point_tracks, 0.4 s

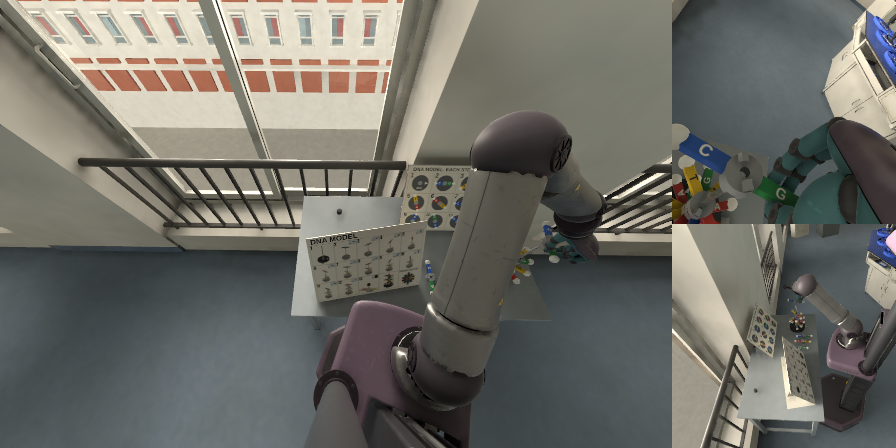R 637 78 654, 0 48 88, 94 29 -16, 10, tips 15 34 124, 23 58 125, 6 58 125, -10 42 56, -22 42 51. Base. Camera 922, 0 -51 -86
0: (594.7, 231.5, 0.549)
1: (547.5, 248.3, 0.657)
2: (558.7, 251.4, 0.652)
3: (0.015, 0.034, 0.124)
4: (0.023, 0.058, 0.125)
5: (0.006, 0.058, 0.125)
6: (-0.010, 0.042, 0.056)
7: (-0.022, 0.042, 0.051)
base: (0.000, 0.000, 0.000)

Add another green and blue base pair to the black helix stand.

0: (582.9, 237.1, 0.575)
1: (541.0, 252.9, 0.682)
2: (548.3, 254.9, 0.678)
3: (0.015, 0.044, 0.121)
4: (0.022, 0.053, 0.124)
5: (0.006, 0.053, 0.123)
7: (-0.021, 0.041, 0.052)
